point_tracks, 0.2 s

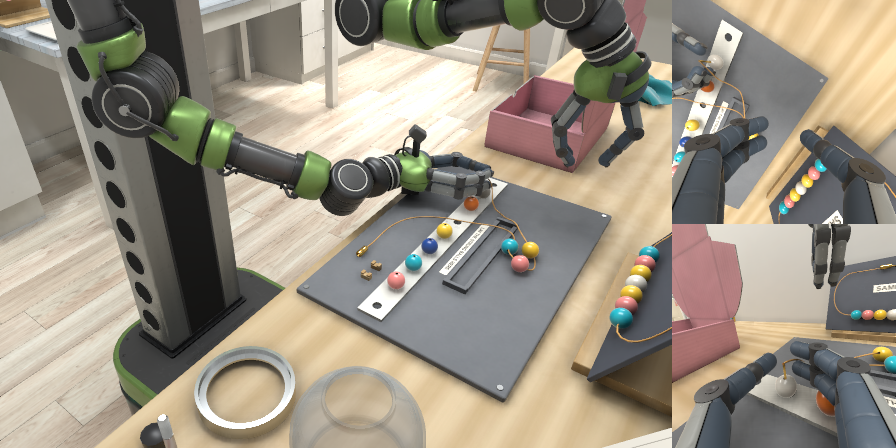R 246 -84 921, 99 7 -10, -12 58 -80, 14, tips 0 -16 145, 12 15 146, -12 15 146. L 366 -101 794, 0 81 59, 98 12 -16, 34, tips 0 26 146, 12 -25 146, -12 -25 147. Base. Camera 523, 0 -81 -59
0: (409.1, 168.8, 0.933)
1: (479.7, 167.9, 0.935)
2: (481.6, 178.3, 0.907)
3: (0.000, -0.016, 0.145)
4: (0.012, 0.015, 0.146)
5: (-0.012, 0.015, 0.146)
10: (611.2, 73.2, 0.724)
11: (606.1, 155.1, 0.790)
12: (567.3, 151.5, 0.799)
13: (0.000, 0.026, 0.146)
14: (0.012, -0.025, 0.146)
15: (-0.012, -0.025, 0.147)
base: (0.000, 0.000, 0.000)

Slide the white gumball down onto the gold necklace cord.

0: (400.0, 167.0, 0.933)
1: (470.7, 166.1, 0.935)
2: (472.3, 176.5, 0.907)
3: (0.000, -0.016, 0.146)
4: (0.012, 0.016, 0.146)
5: (-0.012, 0.016, 0.146)
10: (589.9, 73.7, 0.742)
11: (586.7, 153.9, 0.808)
12: (548.7, 150.0, 0.817)
13: (0.000, 0.027, 0.145)
